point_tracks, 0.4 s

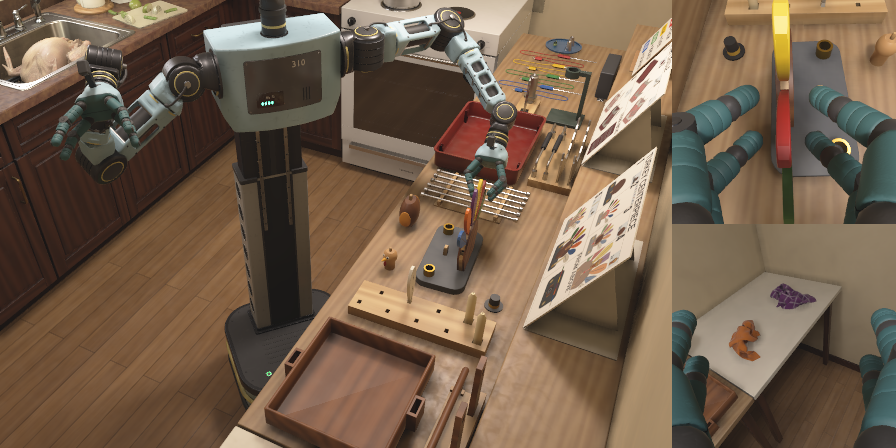R -437 -152 1195, 16 78 -60, -98 18 -2, 112, tips 19 -66 131, 19 66 131, -19 66 131, -19 -66 131. L 381 -83 1712, -31 93 -22, -91 -22 36, 32, tips 19 24 131, 19 -24 131, -19 -24 131, -19 24 131. Base. Camera 1168, -1 -78 -62
0: (99.6, 95.8, 1.267)
1: (131.3, 133.2, 1.196)
2: (59.8, 146.1, 1.194)
3: (0.019, -0.066, 0.131)
4: (0.019, 0.066, 0.131)
5: (-0.019, 0.066, 0.131)
6: (-0.019, -0.066, 0.131)
10: (492.6, 149.8, 1.739)
11: (471.1, 189.1, 1.722)
12: (490.6, 193.2, 1.703)
13: (0.019, 0.024, 0.131)
14: (0.019, -0.024, 0.131)
15: (-0.019, -0.024, 0.131)
16: (-0.019, 0.024, 0.131)
base: (0.000, 0.000, 0.000)

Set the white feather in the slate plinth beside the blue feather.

0: (99.6, 95.8, 1.267)
1: (131.3, 133.2, 1.196)
2: (59.9, 146.2, 1.194)
10: (493.2, 147.4, 1.740)
11: (471.6, 186.6, 1.723)
12: (491.3, 190.7, 1.704)
14: (0.019, -0.025, 0.131)
15: (-0.019, -0.025, 0.131)
